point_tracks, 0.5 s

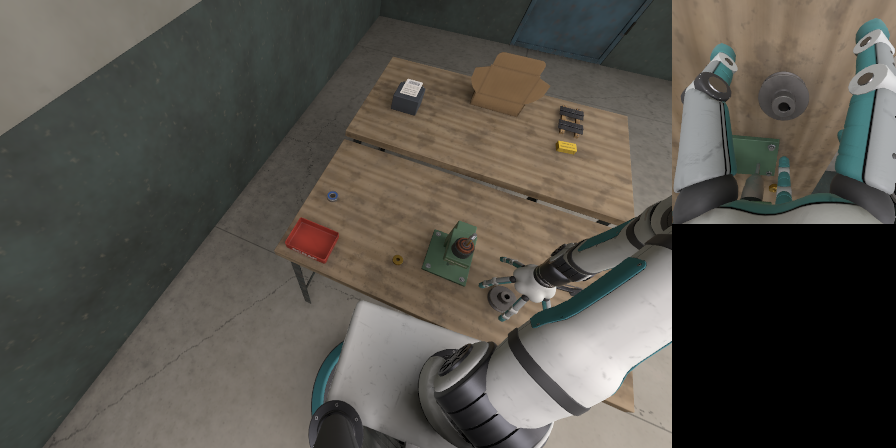R 535 210 850, 0 50 87, -95 27 -16, 158, tips 0 -89 147, 103 -33 137, 51 71 148, -51 71 148, -103 -34 137. Camera 924, 0 -50 -87
0: (536.6, 279.8, 0.746)
1: (536.4, 283.4, 0.864)
2: (486.4, 301.8, 0.836)
3: (0.000, -0.089, 0.147)
4: (0.103, -0.033, 0.137)
5: (0.051, 0.071, 0.148)
6: (-0.051, 0.071, 0.148)
7: (-0.103, -0.034, 0.137)

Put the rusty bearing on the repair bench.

0: (541.5, 276.7, 0.727)
1: (539.5, 281.4, 0.845)
2: (491.0, 299.1, 0.818)
3: (0.000, -0.081, 0.147)
4: (0.113, -0.037, 0.130)
5: (0.048, 0.066, 0.147)
6: (-0.048, 0.066, 0.147)
7: (-0.112, -0.036, 0.129)
